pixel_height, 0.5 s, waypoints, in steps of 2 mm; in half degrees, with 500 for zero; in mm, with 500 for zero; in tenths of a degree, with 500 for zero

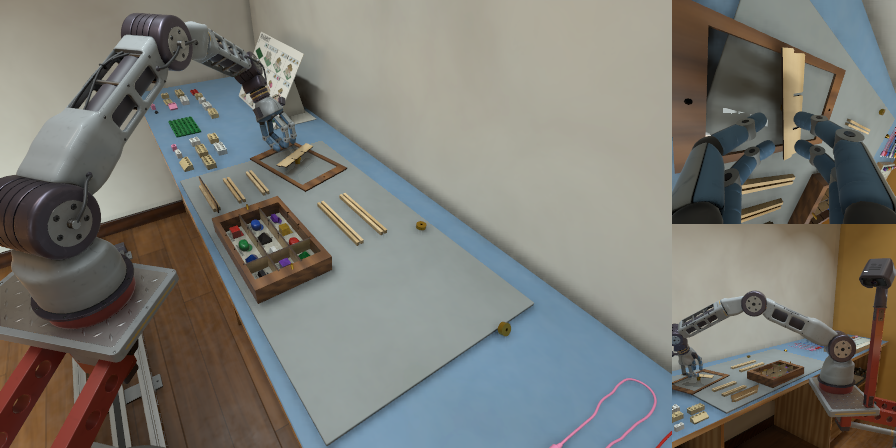R -171 561 1104, 42 85 -31, 75 -52 -41, 29, tips 19 -26 147, 18 19 147, -18 20 147, -18 -19 147. Base. Camera 1402, 0 63 77, 100 0 0

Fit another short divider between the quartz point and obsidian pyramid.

R285144417490499479486t500511499i500493498m500492498r500507498 B500500500
